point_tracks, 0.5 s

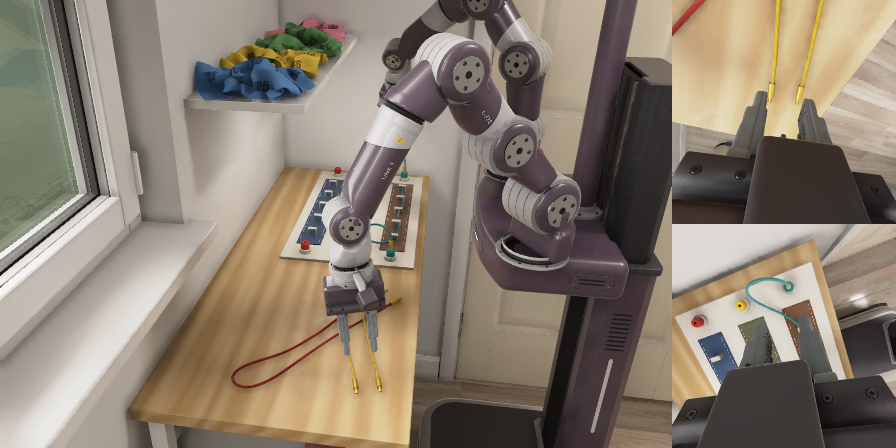R 178 -272 1679, 11 69 72, 94 16 -30, 30. L 39 199 1010, 11 92 39, 99 -12 1, 34. Base. Camera 713, 0 -89 -46
0: (397.4, 88.2, 1.593)
1: (390.5, 124.0, 1.687)
2: (407.8, 125.9, 1.672)
10: (351.5, 278.8, 0.964)
11: (374.6, 340.1, 1.011)
12: (342.4, 344.1, 1.010)
base: (0.000, 0.000, 0.000)

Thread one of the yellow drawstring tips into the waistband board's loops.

0: (397.3, 88.2, 1.593)
1: (390.3, 124.0, 1.686)
2: (407.7, 125.9, 1.672)
10: (366.9, 307.1, 0.958)
11: (394.0, 361.8, 1.013)
12: (362.1, 367.5, 1.015)
